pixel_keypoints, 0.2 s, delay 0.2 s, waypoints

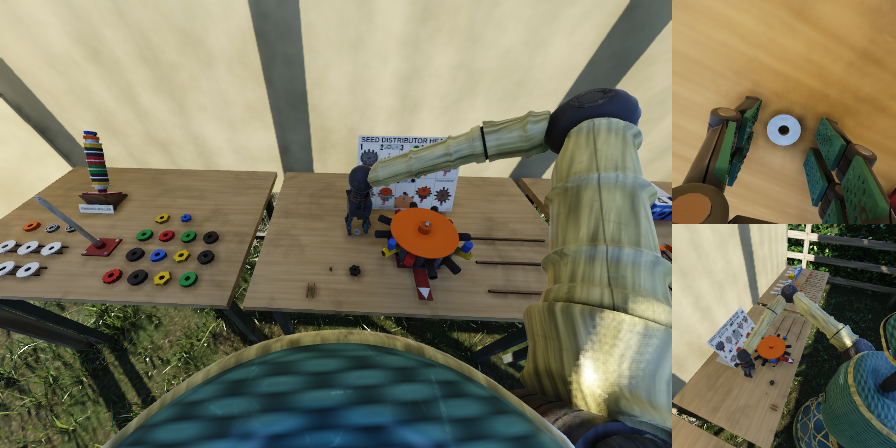R 83 13 879, 0 67 74, 99 -10 9, 51. Base. Head -4 48. Camera 1494, 0 -67 -74

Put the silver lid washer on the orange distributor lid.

R522473507511507507529504506 B500500500
